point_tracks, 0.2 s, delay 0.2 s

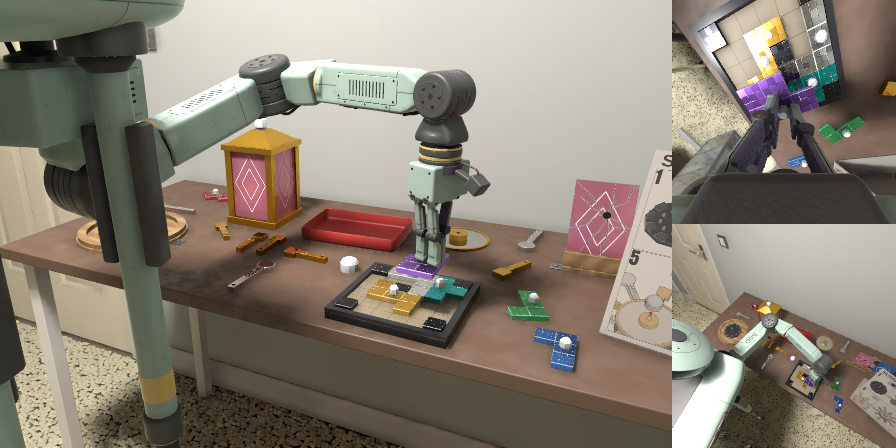R 156 44 875, 0 94 34, 77 -22 60, 13. Base. Camera 451, -1 -94 -34
0: (437.7, 177.6, 0.834)
1: (425.8, 252.9, 0.865)
2: (439.4, 247.9, 0.884)
base: (0.000, 0.000, 0.000)

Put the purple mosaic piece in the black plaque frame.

0: (453.6, 203.7, 0.829)
1: (444.4, 277.5, 0.863)
2: (452.5, 273.9, 0.876)
